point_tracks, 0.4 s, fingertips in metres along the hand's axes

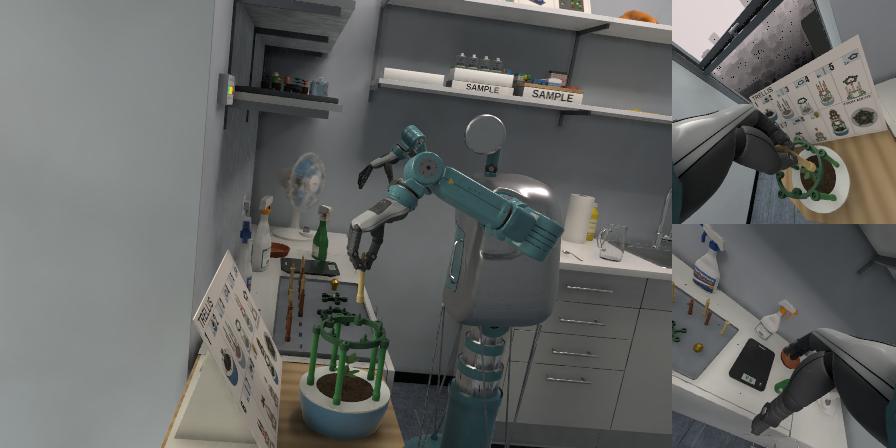R 148 -131 2009, -12 97 20, -99 -14 6, 96, tips 15 -12 123, 21 106 124, 4 106 125. L 56 79 1111, -12 96 24, 84 -3 54, 3, tips 16 -38 125, 21 -58 125, 4 -54 123. Base. Camera 607, 12 -97 -20
0: (380.4, 153.9, 1.985)
1: (391.7, 189.0, 2.005)
2: (360.0, 184.8, 2.012)
3 thumb: (0.015, -0.012, 0.123)
4 index: (0.021, 0.106, 0.124)
5 middle: (0.004, 0.106, 0.125)
10: (370.9, 204.5, 1.082)
11: (367.4, 262.1, 1.118)
12: (358.1, 262.9, 1.105)
13 thumb: (0.016, -0.038, 0.125)
14 index: (0.021, -0.058, 0.125)
15 middle: (0.004, -0.054, 0.123)
base: (0.000, 0.000, 0.000)

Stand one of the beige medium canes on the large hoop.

0: (380.3, 154.0, 1.985)
1: (391.7, 189.0, 2.005)
2: (359.9, 184.8, 2.012)
10: (370.8, 211.2, 1.081)
11: (367.0, 268.9, 1.114)
12: (359.0, 269.7, 1.103)
13 thumb: (0.014, -0.048, 0.122)
14 index: (0.022, -0.055, 0.124)
15 middle: (0.005, -0.049, 0.120)
